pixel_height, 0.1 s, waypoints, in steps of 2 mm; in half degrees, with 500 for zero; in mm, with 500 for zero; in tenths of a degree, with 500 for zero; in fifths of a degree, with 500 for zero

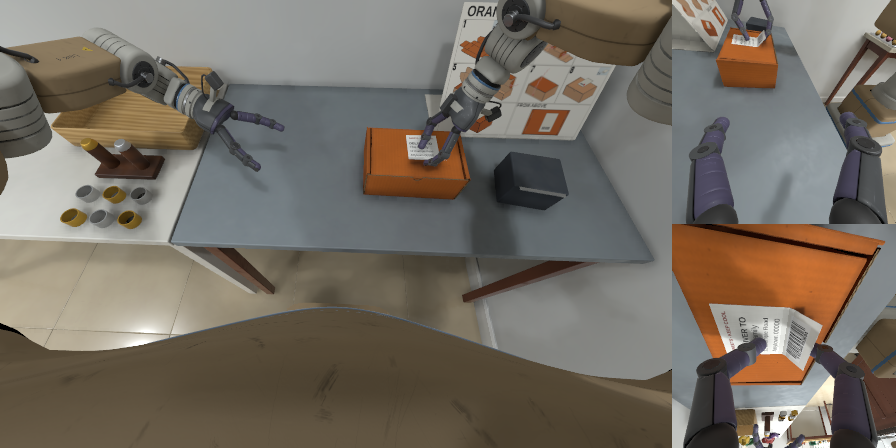R 213 435 406, -31 95 -9, 4 -8 -100, 39, tips 0 -29 146, 0 27 146. L -151 399 396, 86 44 -26, -19 -20 -96, 126, tips 0 74 146, 0 -74 147. Base. Head 3 63. Camera 1338, 0 89 45, 100 0 0

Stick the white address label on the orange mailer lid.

R425152450496500501537t500490500i500529497 L267143469500499499500t500500500i500502501 B500501500
